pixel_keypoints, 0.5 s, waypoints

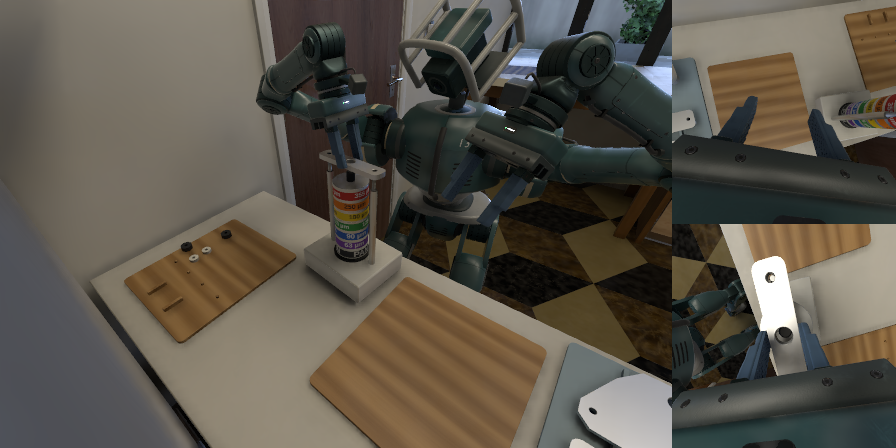R 27 -132 641, 23 89 39, -72 43 -54, 36. L 189 -29 454, -50 81 31, -40 -53 75, 63. Base. Camera 573, -4 -81 -59

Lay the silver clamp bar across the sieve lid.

R499317509520402503505413513 L687356501
